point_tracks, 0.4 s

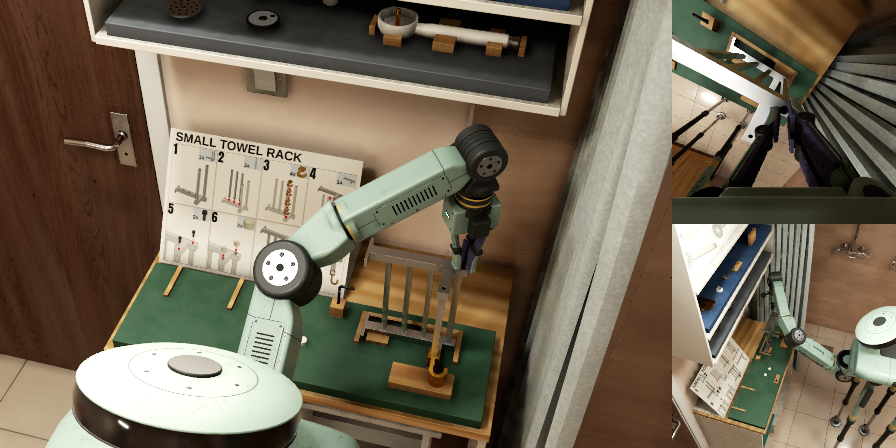R 226 64 1517, -1 72 69, 96 -18 20, 9. Base. Camera 1375, 1 -72 -69
0: (470.1, 209.7, 1.434)
1: (454.3, 260.5, 1.514)
2: (469.3, 257.5, 1.520)
base: (0.000, 0.000, 0.000)

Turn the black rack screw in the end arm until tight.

0: (466.5, 209.9, 1.435)
1: (453.6, 256.3, 1.523)
2: (462.8, 261.8, 1.513)
